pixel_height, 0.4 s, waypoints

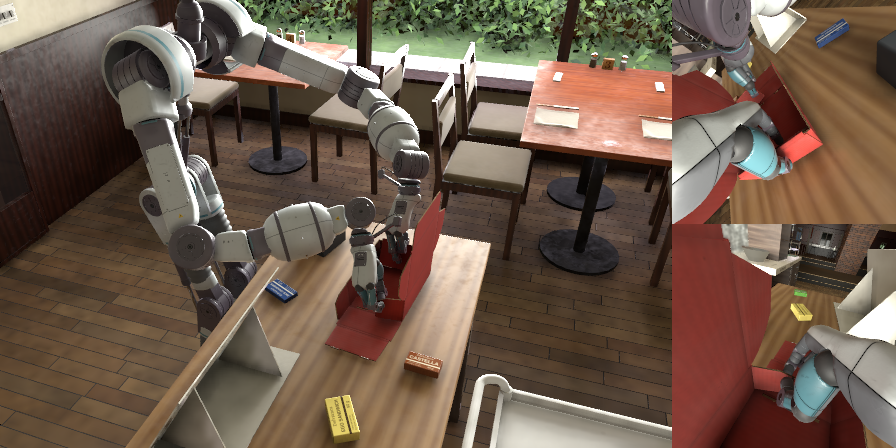R 107 1064 1236, 35 93 -12, -35 0 -94, 0, tips 24 50 132, 28 68 134, 9 56 79. L 186 1050 1479, 21 98 7, 39 -15 91, 9, tips 21 -49 154, 21 -103 154, 8 -55 92. Base. Camera 1111, -1 54 84, 100 1 0

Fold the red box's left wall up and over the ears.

R381306045500500500501t504518491i504482487m500500500 L402248059500500500492t500496498i500507500m500500497 B500500500
